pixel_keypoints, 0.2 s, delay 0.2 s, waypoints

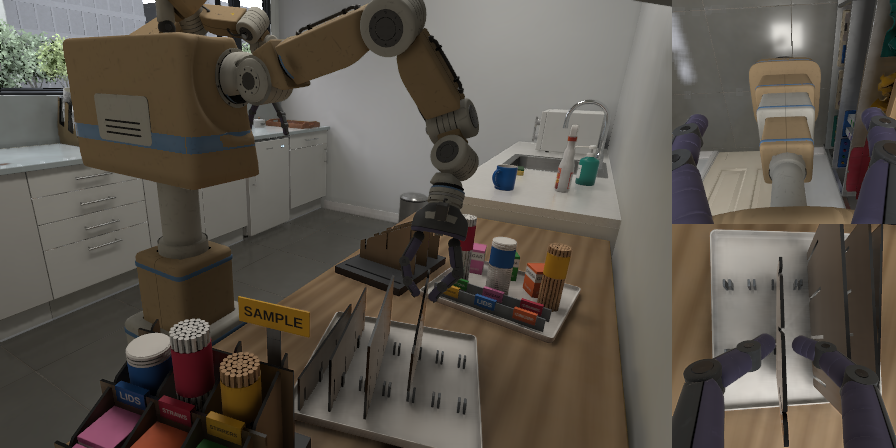R 149 112 685, -25 96 -12, -93 -20 30, 13, tips 0 -16 146, 0 15 146. L -216 -298 1276, -3 95 32, 85 19 -49, 126, tips 0 75 146, 0 -74 147. Base. Camera 1309, 3 -95 -32

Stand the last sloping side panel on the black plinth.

R601515508597622506574613508t500502499i500500500 L430297500449359500413354500 B500500500
